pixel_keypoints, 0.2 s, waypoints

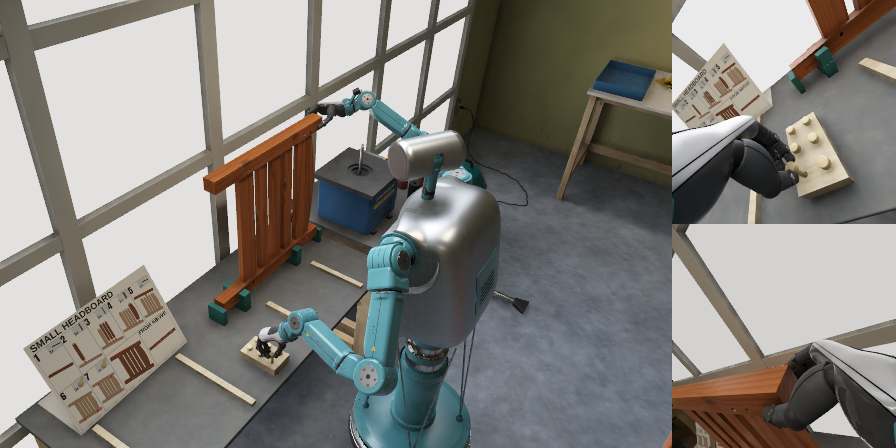R -82 -360 2067, -52 72 -46, -85 -35 40, 39, tips 15 18 125, 21 71 125, 4 72 125. L -200 404 1801, -6 81 59, 95 22 -21, 8, tips 15 -34 123, 22 -59 126, 4 -55 124. Base. Camera 1474, 6 -81 -59

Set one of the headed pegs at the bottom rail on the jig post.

R494318500481351502472347499t503538487i499475492m500485495 L435639491438682491432679490t503483494i499517494m501502499 B500500500
